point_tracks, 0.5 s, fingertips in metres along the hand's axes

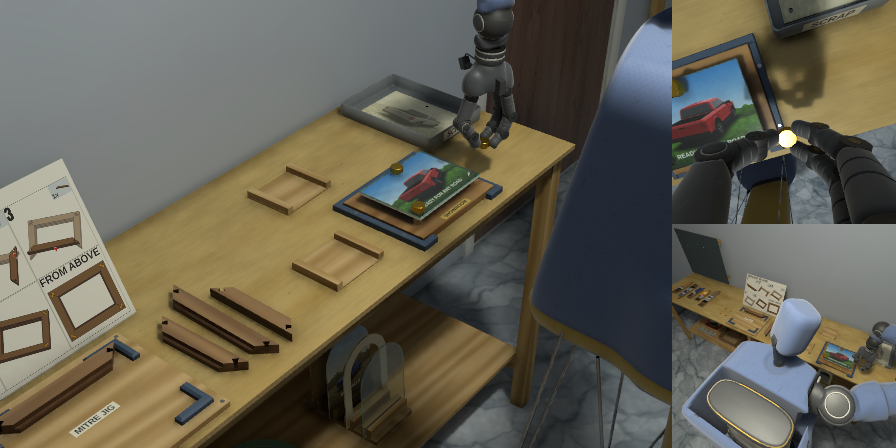R 302 -178 2309, -1 82 57, 87 -28 42, 14, tips 0 -18 175, 15 18 177, -15 19 178. Base. Camera 1253, 0 -83 -56
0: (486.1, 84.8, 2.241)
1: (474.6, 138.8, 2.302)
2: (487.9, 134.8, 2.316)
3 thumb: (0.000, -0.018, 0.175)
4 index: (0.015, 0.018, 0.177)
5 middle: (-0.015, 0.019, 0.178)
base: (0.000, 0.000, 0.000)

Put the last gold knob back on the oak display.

0: (483.2, 95.6, 2.211)
1: (478.8, 150.7, 2.270)
2: (478.3, 145.6, 2.287)
3 thumb: (0.000, -0.007, 0.171)
4 index: (0.015, 0.011, 0.174)
5 middle: (-0.015, 0.009, 0.174)
